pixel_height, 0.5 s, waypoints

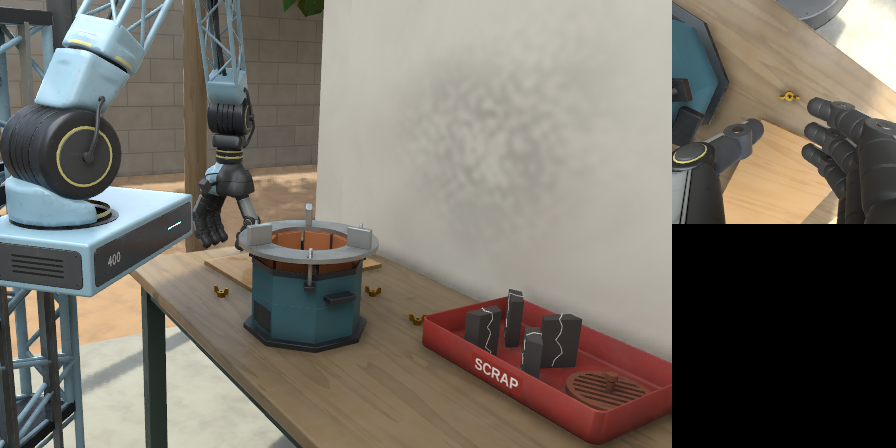R -226 434 1456, -2 100 0, -88 -1 47, 46, tips 0 -35 175, 30 34 178, 0 34 178, -30 34 178. Base. Camera 576, 1 26 97, 100 -5 0

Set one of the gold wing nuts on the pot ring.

R220271061502493502502t500499500i500500500m500501500r500501500 B500500500
